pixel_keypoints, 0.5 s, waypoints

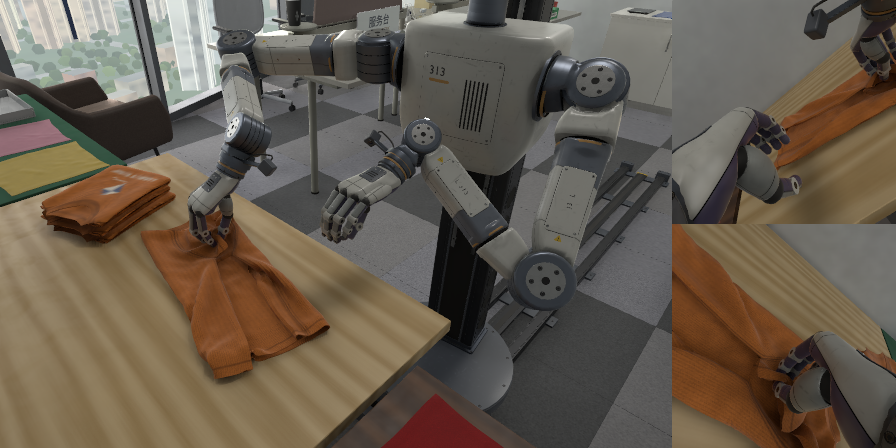R -246 29 957, 0 84 55, -79 34 -52, 1, tips 16 41 123, 21 58 125, 5 58 125, -12 52 122, -28 54 109. L 8 14 853, -33 90 28, 71 5 70, 44, tips 14 -17 124, 21 -76 125, 4 -76 125, -13 -77 122, -28 -78 109. Base. Camera 1387, 0 -84 -55

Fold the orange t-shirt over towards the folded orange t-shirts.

R374445504387519503379523506t499496501i500499500m500501500r500507500l500506500 L526419500516511502490509498t500499500i500502500m500500500r500501500l500500500 B500500500
